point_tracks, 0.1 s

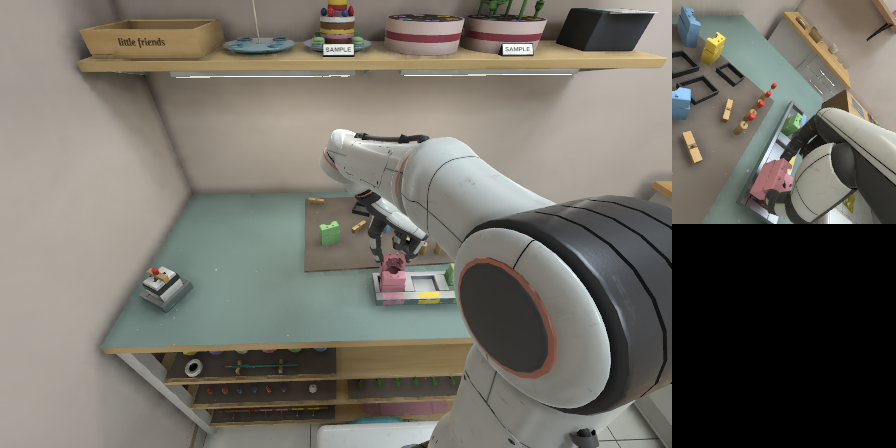R 142 78 690, -4 83 55, 100 1 5, 30, tips 21 32 176, 22 101 178, 9 64 89, -14 60 80, -31 60 72. Base. Camera 621, 0 -75 -66
0: (401.3, 213.3, 0.623)
1: (383.0, 254.8, 0.689)
2: (403.1, 255.0, 0.691)
3: (0.021, 0.032, 0.176)
4: (0.022, 0.101, 0.178)
5: (0.009, 0.064, 0.089)
6: (-0.014, 0.060, 0.080)
7: (-0.031, 0.060, 0.072)
base: (0.000, 0.000, 0.000)

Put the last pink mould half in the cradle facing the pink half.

0: (401.2, 214.2, 0.623)
1: (386.0, 255.9, 0.688)
2: (400.0, 256.0, 0.690)
3: (0.022, 0.050, 0.173)
4: (0.024, 0.084, 0.174)
6: (-0.014, 0.060, 0.079)
